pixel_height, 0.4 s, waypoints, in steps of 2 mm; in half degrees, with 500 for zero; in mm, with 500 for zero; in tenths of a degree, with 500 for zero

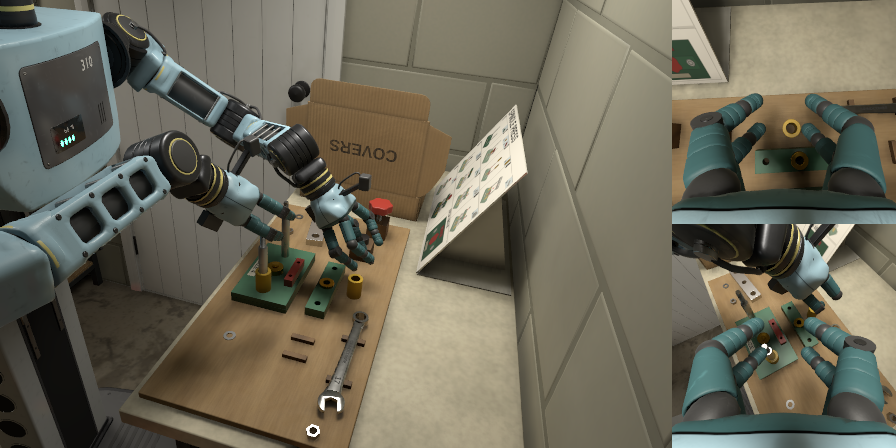R -76 394 648, 52 65 56, 73 1 -69, 40, tips 19 -28 131, 19 28 131, -19 28 131, -19 -28 131. L 87 485 701, 62 76 -21, -33 0 -94, 42, tips 19 29 131, 19 -29 131, -19 -29 131, -19 29 131. Base. Camera 1443, 4 52 85, 100 -7 0

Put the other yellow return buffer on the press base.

R289299496500481499499t500500500i500500500m500500500r500501500 L362258475500502501501t500500500i500501500m500501500r500501500 B500500500
